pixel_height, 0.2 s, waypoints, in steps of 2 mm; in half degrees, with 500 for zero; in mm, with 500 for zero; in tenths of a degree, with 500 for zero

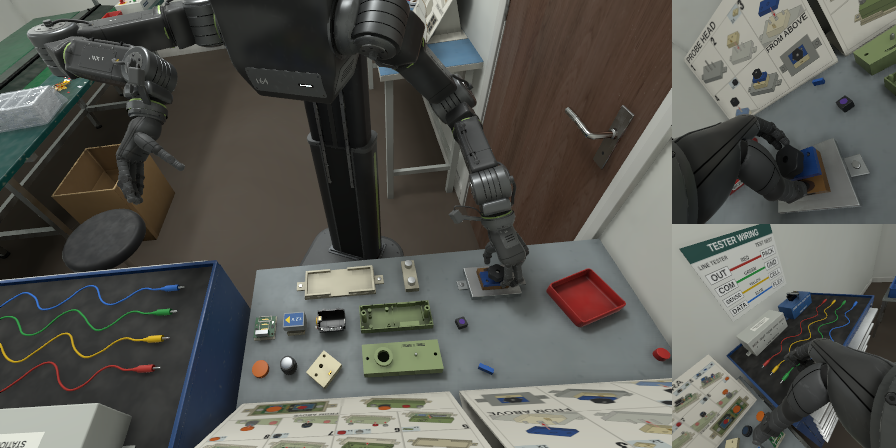R -367 372 451, 50 58 -65, -86 24 -44, 81, tips 13 -10 103, 18 89 104, 3 90 105, -11 90 102, -24 88 86. L 273 699 423, 0 100 0, -38 0 93, 52, tips 13 -8 105, 20 -70 106, 6 -74 106, -8 -34 56, -18 -33 50. Base. Camera 1563, -10 76 65, 99 13 0

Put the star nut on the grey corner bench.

R154181595500500500500 L497271432500500500499t500500500i500500500m500502500r500500500l500500500
